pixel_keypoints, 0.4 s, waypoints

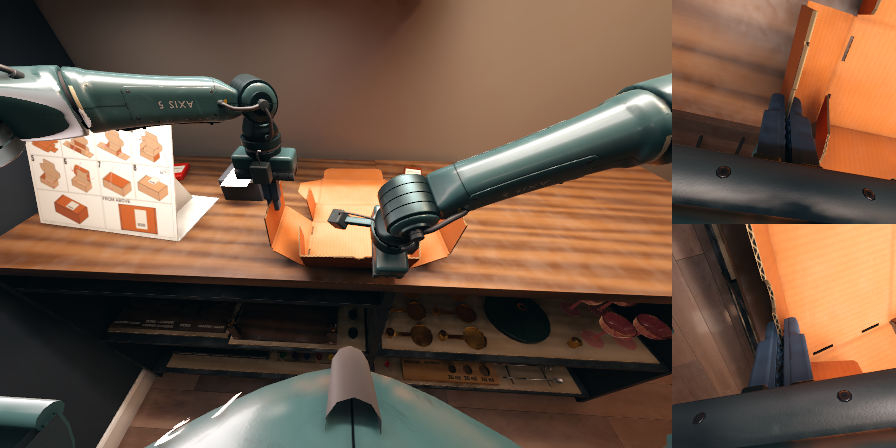R 83 70 463, -1 44 90, 4 -90 44, 3. L -136 -44 507, -2 74 67, 100 4 -1, 2. Base. Head 3 42. Camera 1329, 0 -74 -67

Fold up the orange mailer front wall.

R552475584541546516540529536 L428391499441469499434468499 B500500500 E500499
